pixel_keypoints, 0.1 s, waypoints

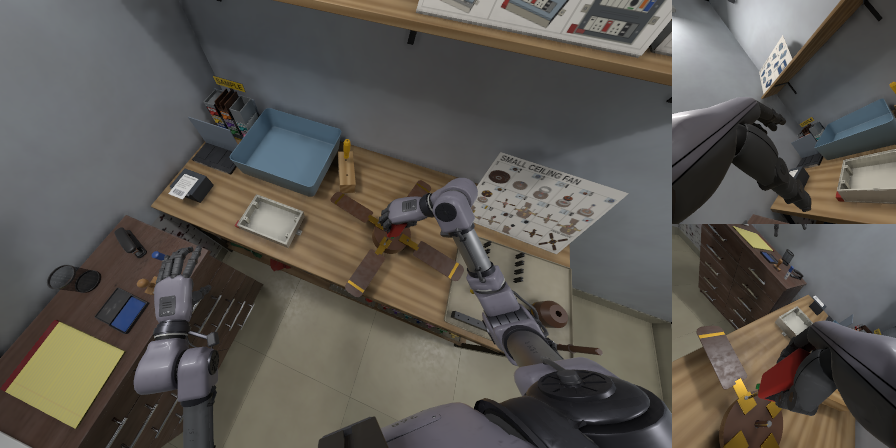R 190 13 717, 1 40 92, -99 -10 6, 35, tips 4 20 123, 22 68 125, 5 72 125, -13 72 122, -32 66 110. L -355 121 588, -10 -35 93, 10 93 36, 96, tips 15 12 123, 26 -105 124, 5 -106 125, -16 -106 122, -40 -102 103. Base. Head -18 66. Camera 915, 0 -41 -91

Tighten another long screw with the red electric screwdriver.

R566484525562509522550507520t507539486i498480493m500486496r500492498l500500500 L339612499371594499357538501t500500500i500500500m500500500 B500500500 E501500
